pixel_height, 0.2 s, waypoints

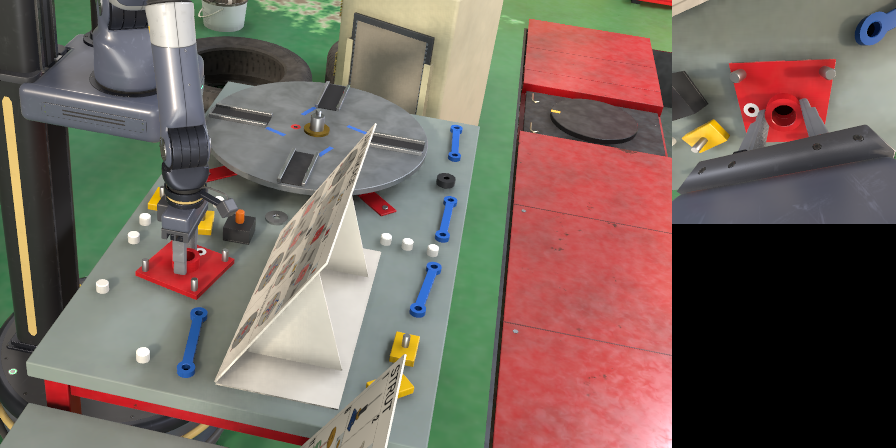R -169 984 1322, 1 100 0, -19 0 -98, 46. Base. Camera 1011, 5 56 83, 100 -9 0

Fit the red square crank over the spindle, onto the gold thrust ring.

R185246051500500500490 B500500500
